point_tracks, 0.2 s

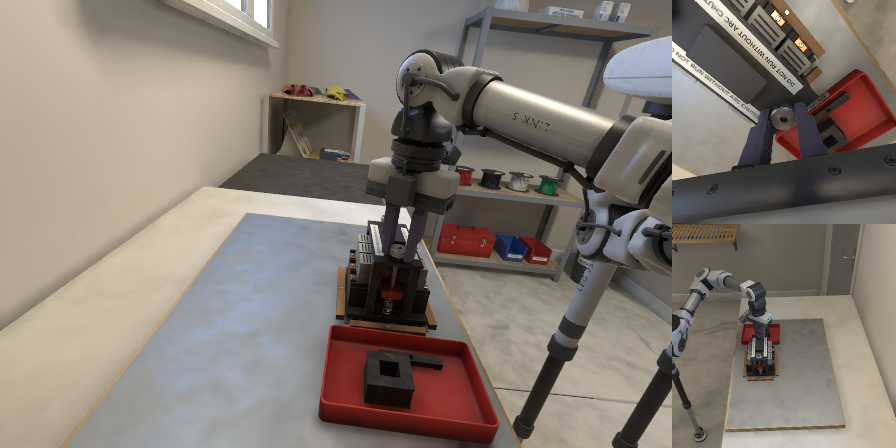R 91 35 500, -10 92 38, 83 29 -48, 24. Base. Camera 364, 10 -92 -38
0: (413.8, 165.8, 0.455)
1: (384.6, 242.6, 0.510)
2: (412.2, 252.4, 0.489)
base: (0.000, 0.000, 0.000)

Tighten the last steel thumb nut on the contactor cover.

0: (414.1, 165.6, 0.456)
1: (391.6, 242.1, 0.515)
2: (405.4, 252.3, 0.487)
